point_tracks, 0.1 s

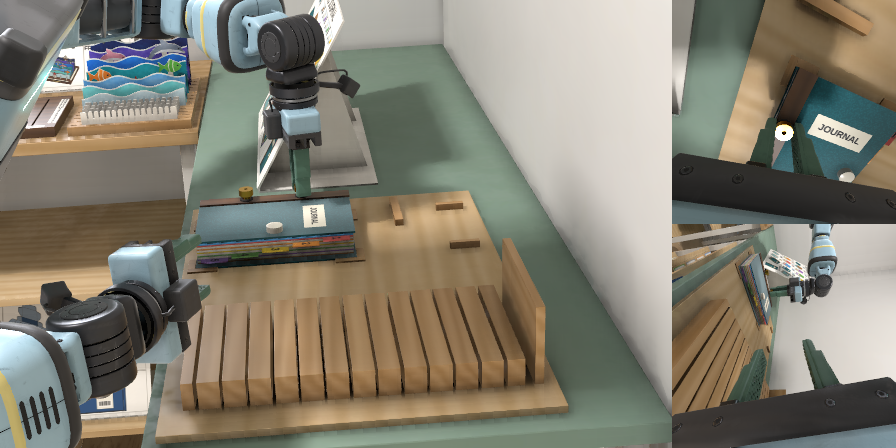R -150 46 1172, 31 -30 90, -14 -95 -27, 45. L -50 -57 1615, 5 92 38, 23 36 -90, 20. Base. Camera 628, -5 -92 -38
0: (138.0, 309.6, 1.064)
1: (197.2, 296.0, 1.181)
2: (186.2, 237.2, 1.163)
10: (294.5, 103.3, 1.569)
11: (303.0, 188.0, 1.597)
12: (297.4, 178.9, 1.633)
base: (0.000, 0.000, 0.000)

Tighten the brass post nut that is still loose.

0: (137.8, 309.8, 1.064)
1: (197.0, 296.1, 1.181)
2: (186.1, 237.3, 1.163)
10: (294.0, 102.4, 1.569)
11: (298.1, 185.1, 1.605)
12: (301.9, 180.2, 1.623)
